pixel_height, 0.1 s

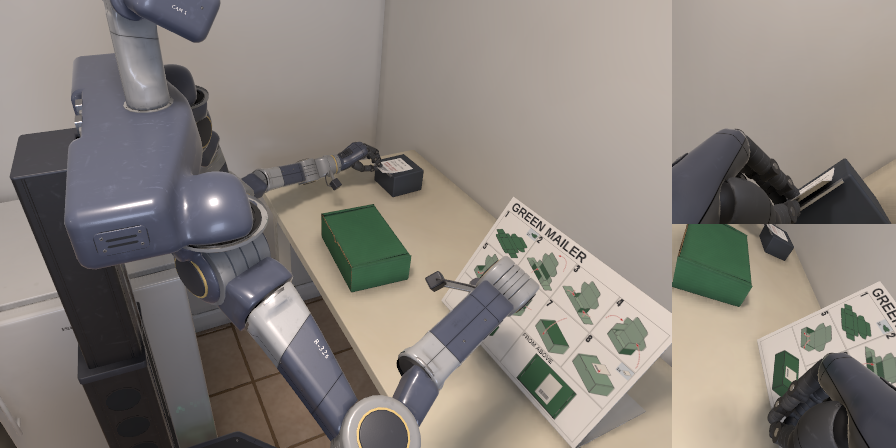R 269 715 665, 0 100 0, 23 0 97, 0, tips 15 42 124, 21 51 126, 4 49 125, -13 51 122, -28 85 109. L 142 789 1397, 74 57 36, -51 82 -25, 0, tips 15 -39 124, 20 -51 126, 4 -51 125, -12 -48 121, -27 -49 109. Base. Camera 881, 1 59 81, 100 -2 0

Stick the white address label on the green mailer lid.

R472324167t501502499i500498499m500500499l500500500 L376158115500500500500t501487496i499508497m500505498r500502499l500500500 B500500500
